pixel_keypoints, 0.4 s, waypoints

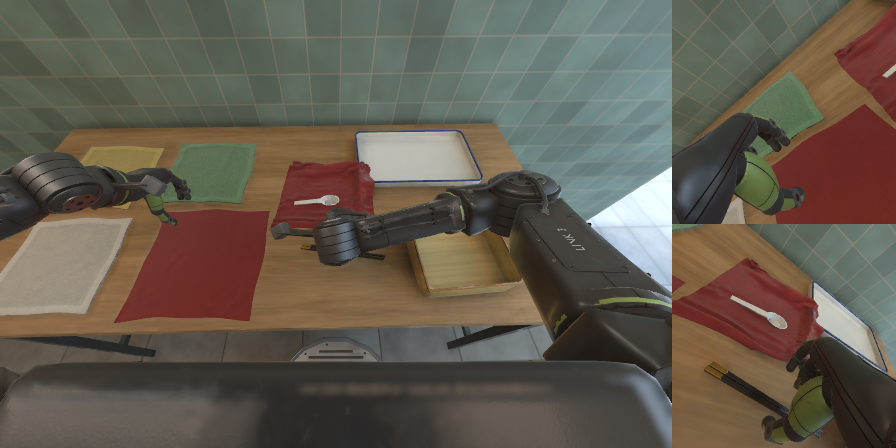R 3 40 606, 1 53 85, 15 -84 52, 41, tips 15 6 122, 16 79 113, 6 43 75, -10 40 66, -22 39 59. L -355 -37 551, 0 54 84, 0 84 -54, 55, tips 15 -12 124, 24 -82 125, 7 -82 125, -10 -40 66, -21 -39 60. Base. Head 0 57. Camera 584, 0 -54 -84

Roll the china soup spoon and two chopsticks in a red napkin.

R500489516499539524502518504t501518484i502490495m500500500r500500500l500501500 L307416500337493503348457497t500500500i500500500m500500500r500500500l500500500 B500500500
